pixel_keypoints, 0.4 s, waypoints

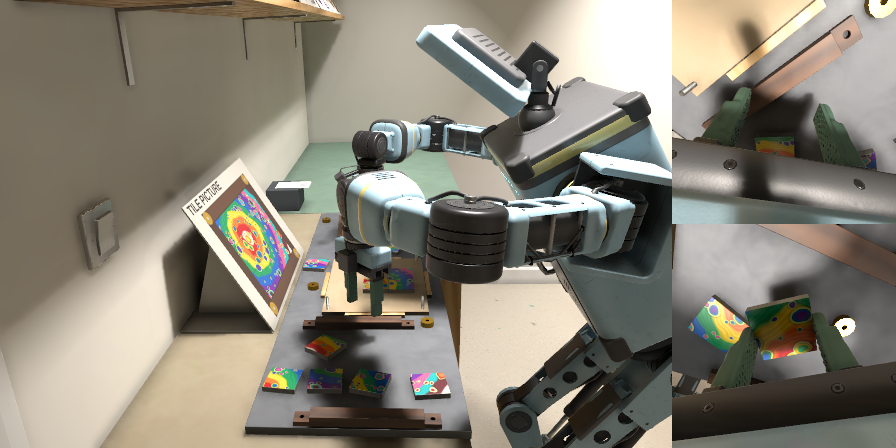R 96 -6 1473, 4 94 34, -53 -26 80, 54. L 53 148 1040, 5 94 34, 58 25 -77, 63. Base. Camera 558, -5 -94 -33

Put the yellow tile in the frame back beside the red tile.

R533449418546522425525516414 L497568387505683380497647401 B500500500
